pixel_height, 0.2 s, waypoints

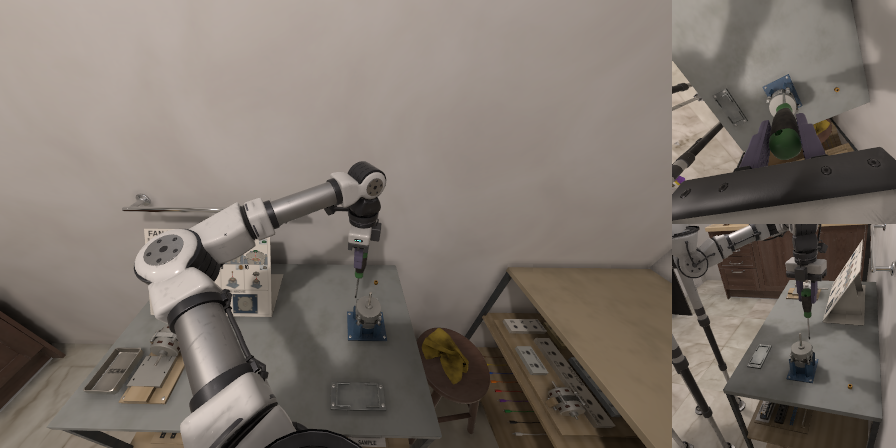R 62 422 431, 0 100 0, 23 0 97, 33. Base. Camera 713, 0 58 81, 100 0 0

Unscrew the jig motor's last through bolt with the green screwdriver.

R360256292500558500491 B500500500
